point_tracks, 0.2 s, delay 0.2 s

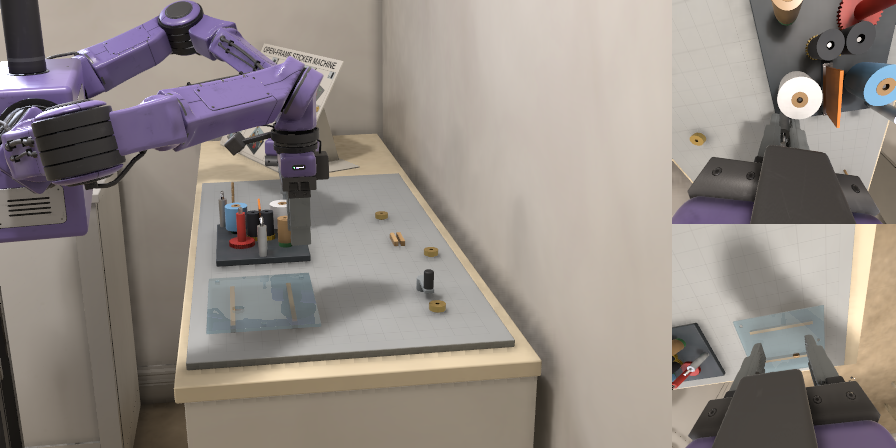R -55 8 1331, 2 95 32, 12 32 -94, 58. L -81 -44 1720, 2 95 31, -97 -6 23, 15. Base. Camera 574, -2 -95 -32
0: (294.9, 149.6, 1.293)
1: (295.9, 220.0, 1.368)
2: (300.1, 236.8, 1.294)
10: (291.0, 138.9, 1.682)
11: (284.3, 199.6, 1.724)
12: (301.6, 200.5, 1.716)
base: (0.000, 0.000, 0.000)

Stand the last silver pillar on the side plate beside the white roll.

0: (294.7, 149.5, 1.293)
1: (295.8, 219.9, 1.368)
2: (299.9, 236.6, 1.295)
10: (290.5, 139.6, 1.683)
11: (281.2, 200.0, 1.725)
12: (304.0, 201.3, 1.715)
